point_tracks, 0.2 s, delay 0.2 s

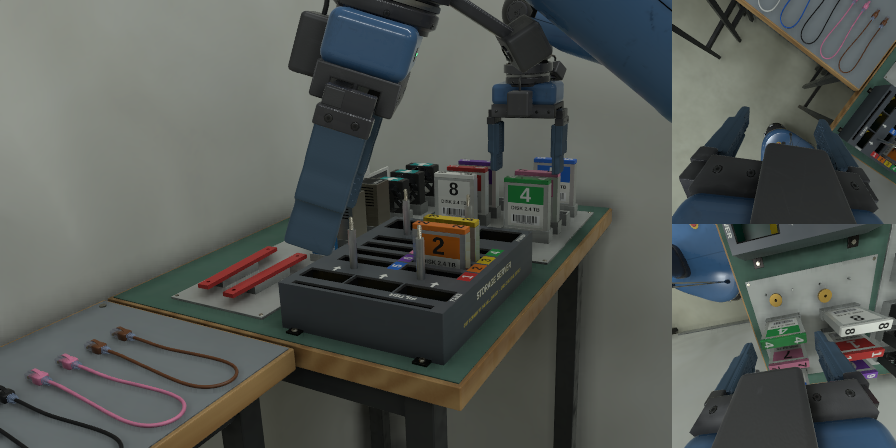R 293 -93 1027, 7 96 29, -83 -10 54, 84. L -5 -12 437, -27 90 33, 16 -29 94, 94. Base. Camera 352, -7 -95 -29
0: (526.6, 83.3, 0.992)
1: (559.6, 164.4, 0.998)
2: (493.0, 160.7, 1.055)
10: (381.1, 20.6, 0.398)
11: (340.4, 183.7, 0.491)
12: (310.4, 230.8, 0.384)
base: (0.000, 0.000, 0.000)

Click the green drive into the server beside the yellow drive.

0: (526.8, 84.2, 0.993)
1: (559.8, 165.1, 1.000)
2: (493.2, 161.3, 1.056)
10: (380.3, 21.3, 0.398)
11: (339.8, 184.3, 0.491)
12: (309.5, 231.8, 0.383)
